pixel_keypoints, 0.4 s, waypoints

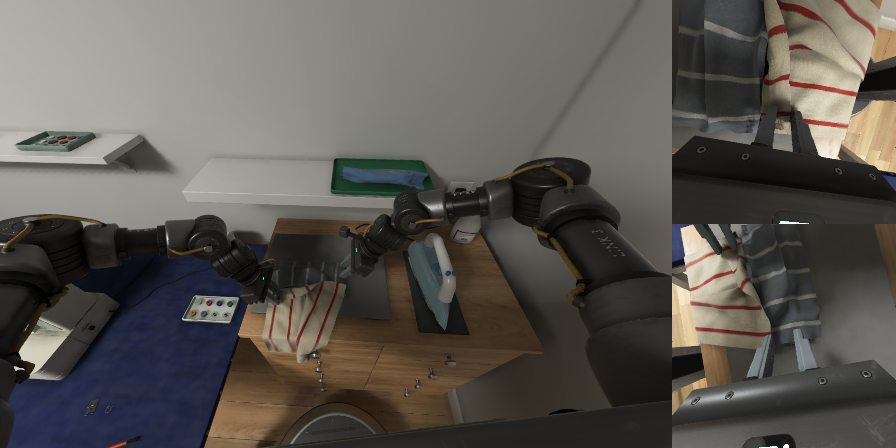R 25 140 691, -50 57 65, 6 -73 68, 28. L -181 221 680, 34 67 66, -6 72 -69, 21. Base. Head -5 45. Camera 1526, 0 -71 -71

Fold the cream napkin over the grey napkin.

R530537502 L418575509439613512442598503 B500500500
